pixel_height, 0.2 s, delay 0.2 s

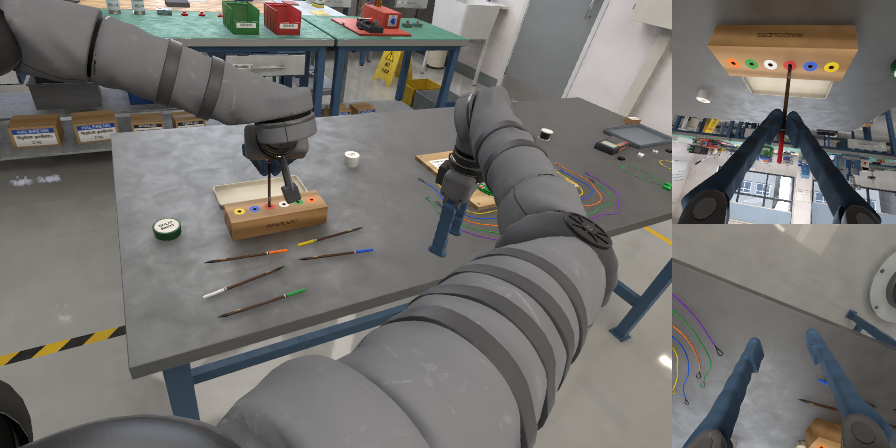R 264 463 615, 5 100 7, -57 8 -82, 60. L -89 395 705, -16 71 68, -97 1 -24, 4. Camera 540, 6 59 80, 99 -11 0

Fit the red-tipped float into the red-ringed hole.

L269171133500500500496
